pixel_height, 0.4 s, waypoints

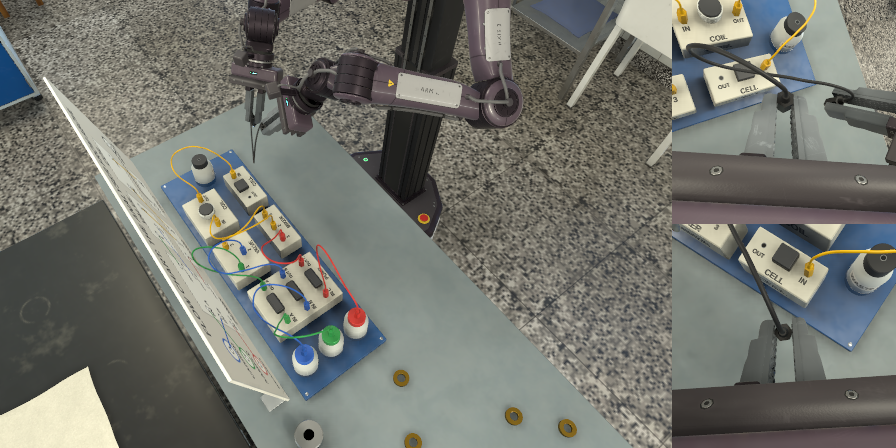R -190 858 829, -15 84 -52, -96 0 28, 12. L -142 795 741, -64 75 12, -19 -31 93, 11. Base. Camera 1046, 1 85 52, 100 -1 0

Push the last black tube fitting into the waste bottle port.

R202117213501512500488 L249177128463509497490 B500500500
